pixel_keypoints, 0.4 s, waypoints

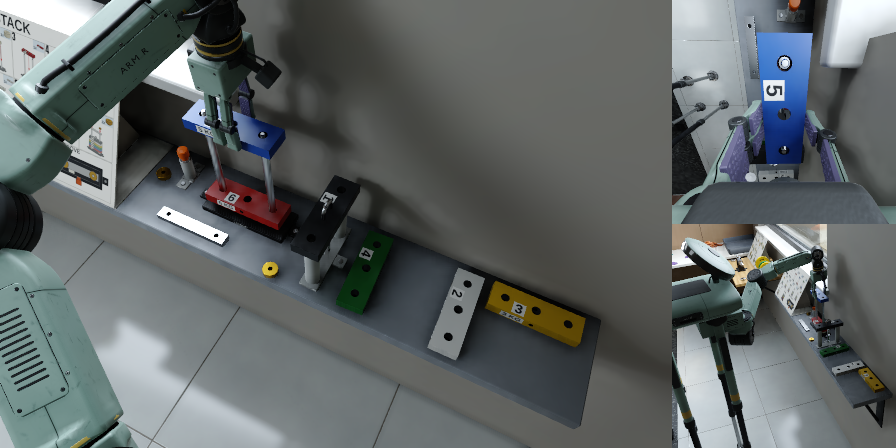R -155 -157 778, -1 53 85, 43 -76 48, 50. Base. Camera 806, 2 -56 -83

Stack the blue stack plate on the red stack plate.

R395351621401437617418400603 B500500500
